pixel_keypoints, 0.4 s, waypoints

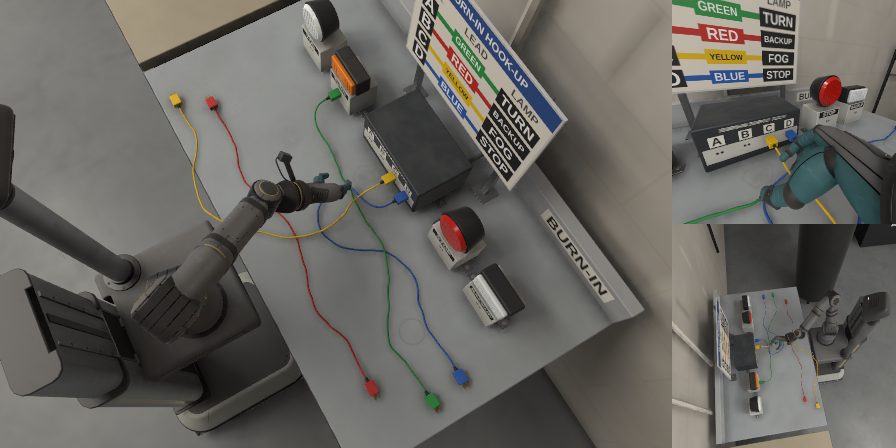R 1 -101 1247, 23 -39 89, 95 30 -11, 24, tips 13 14 105, 13 65 106, 5 37 63. Base. Camera 1255, 0 -32 -95

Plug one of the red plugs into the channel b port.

R434411529429386526445385530i500501499m500500500 B500500500
